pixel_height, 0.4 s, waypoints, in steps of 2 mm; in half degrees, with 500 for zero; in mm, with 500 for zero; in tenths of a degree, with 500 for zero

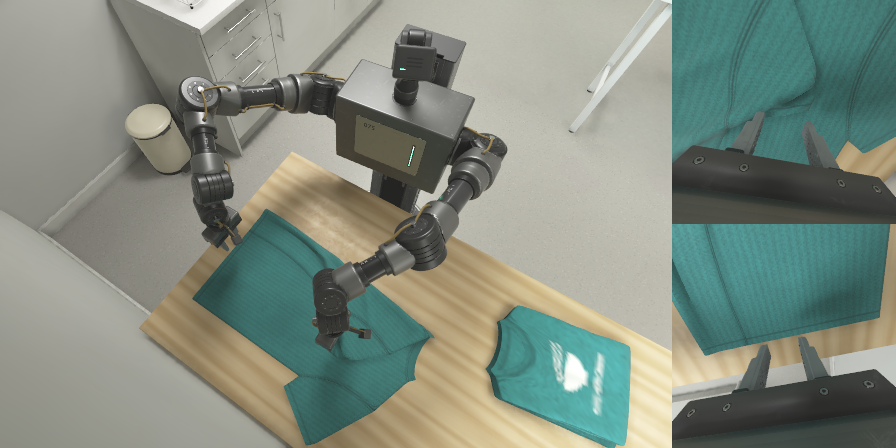R -337 1051 485, -1 100 -1, -54 -1 -84, 40. L -18 1093 210, 0 100 0, -49 0 -87, 54. Base. Camera 1937, -1 89 46, 100 1 0

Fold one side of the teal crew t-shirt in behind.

R230240443500500500500 L332338415500476500491 B499500500
